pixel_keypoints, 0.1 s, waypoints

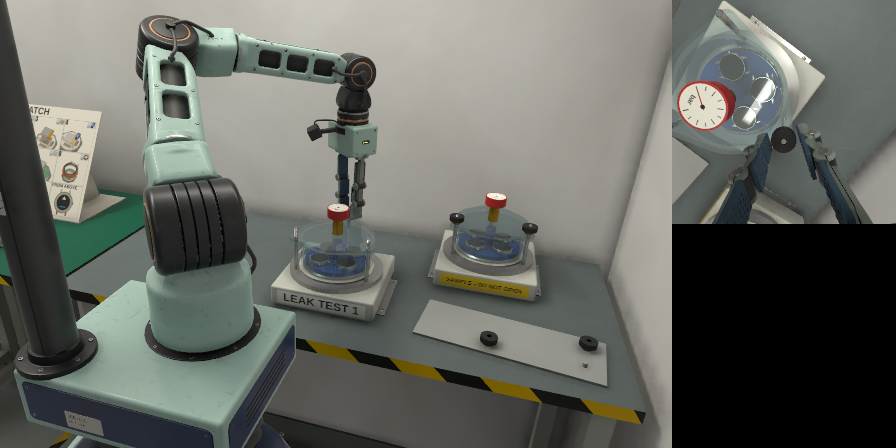R 29 -40 1128, -2 91 42, -55 -36 76, 36. Base. Camera 1437, 3 -91 -41

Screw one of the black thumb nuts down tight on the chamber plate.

R515390500523476505502466494 B500500500
